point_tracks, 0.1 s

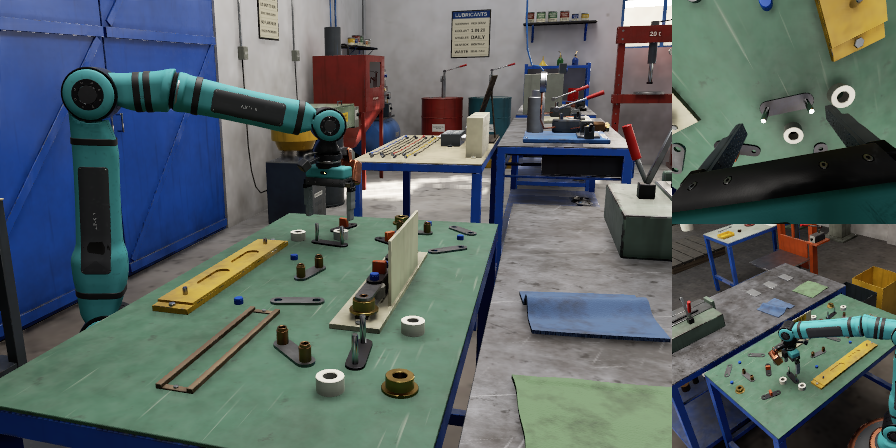R -17 -27 1573, 2 97 23, -86 -10 50, 110. Base. Camera 429, -2 -97 -24
0: (327.5, 165.3, 1.545)
1: (350.8, 214.7, 1.541)
2: (307.0, 209.8, 1.605)
base: (0.000, 0.000, 0.000)

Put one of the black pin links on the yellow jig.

0: (327.1, 166.0, 1.550)
1: (350.3, 215.2, 1.547)
2: (306.7, 210.2, 1.611)
